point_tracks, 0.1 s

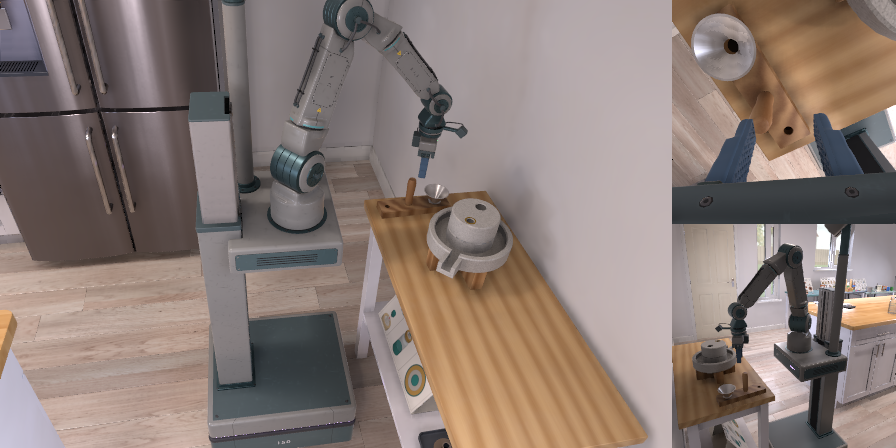R 258 -164 1588, -5 76 64, -21 62 -76, 48. Base. Camera 1077, 6 -76 -65
0: (428.9, 132.2, 1.511)
1: (423.1, 161.4, 1.614)
2: (421.2, 173.9, 1.562)
base: (0.000, 0.000, 0.000)

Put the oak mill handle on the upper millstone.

0: (420.9, 134.4, 1.548)
1: (415.5, 162.5, 1.652)
2: (413.9, 175.0, 1.601)
